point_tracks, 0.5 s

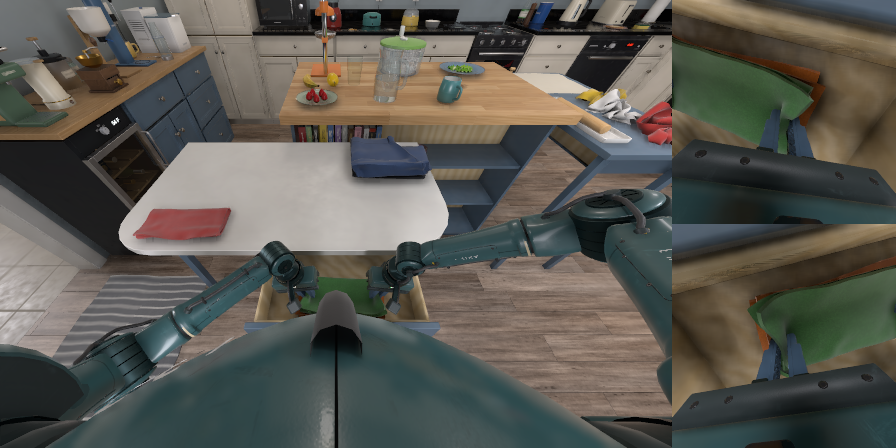R 115 204 652, -24 61 75, -97 -16 -18, 11. L -81 203 653, 24 61 76, -97 15 18, 13. Base. Head 0 49. Camera 1340, 0 -66 -75
0: (392.4, 275.1, 0.562)
1: (379.6, 293.7, 0.655)
2: (369.7, 292.6, 0.650)
10: (291.6, 274.7, 0.562)
11: (301.9, 293.2, 0.656)
12: (312.7, 292.1, 0.650)
base: (0.000, 0.000, 0.000)
head: (0.001, 0.852)

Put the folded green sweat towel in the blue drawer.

0: (394.1, 274.6, 0.560)
1: (390.4, 293.8, 0.656)
2: (367.7, 292.2, 0.648)
10: (289.8, 274.3, 0.560)
11: (291.7, 293.4, 0.657)
12: (314.5, 291.9, 0.648)
